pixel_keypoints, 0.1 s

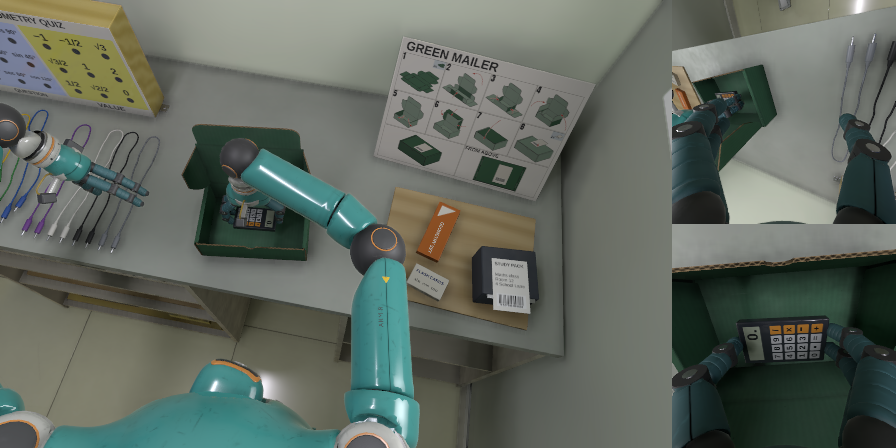R -183 -16 1046, -4 44 90, -100 -8 -1, 89, tips 0 -54 145, 12 52 147, -12 52 147. L -443 -62 933, 42 41 81, -86 -12 50, 125, tips 0 72 146, 12 -70 147, -12 -70 146. Base. Camera 1855, 3 -42 -91

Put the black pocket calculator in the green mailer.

R416461540442500536402495536t500521499i500485500m500484500 L228407500258448501305457498t500500500i500500500m500500500 B500500500
